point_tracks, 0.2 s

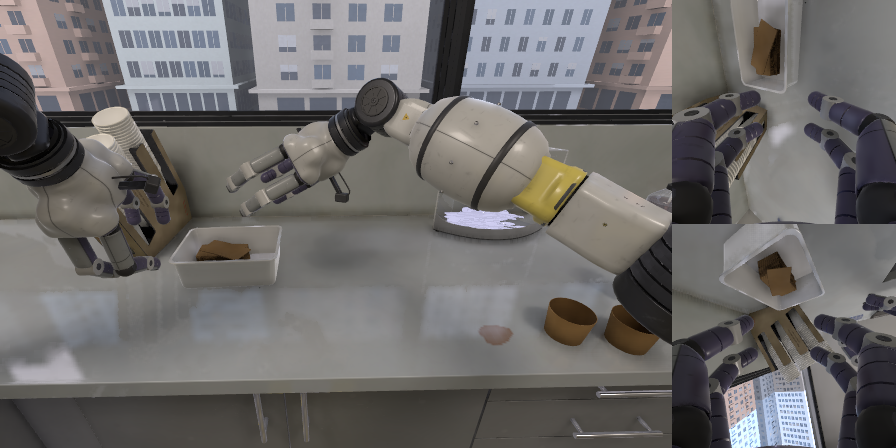R -176 -74 746, -78 39 49, -40 28 -87, 94, tips 30 -59 234, 29 60 235, -29 59 234, -29 -59 234. L -382 29 639, -4 47 88, 5 88 -46, 73, tips 29 49 234, 29 -49 235, -29 -49 235, -29 49 235. Camera 509, 0 -89 -46
0: (296.2, 165.8, 0.688)
1: (272.4, 186.1, 0.796)
2: (242.2, 195.9, 0.697)
3: (0.030, -0.059, 0.234)
4: (0.029, 0.060, 0.235)
5: (-0.029, 0.059, 0.234)
6: (-0.029, -0.059, 0.234)
10: (103.9, 206.6, 0.532)
11: (134.5, 260.1, 0.617)
12: (145.3, 217.0, 0.660)
13: (0.029, 0.049, 0.234)
14: (0.029, -0.049, 0.235)
15: (-0.029, -0.049, 0.235)
16: (-0.029, 0.049, 0.235)

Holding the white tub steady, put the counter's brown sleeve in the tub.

done
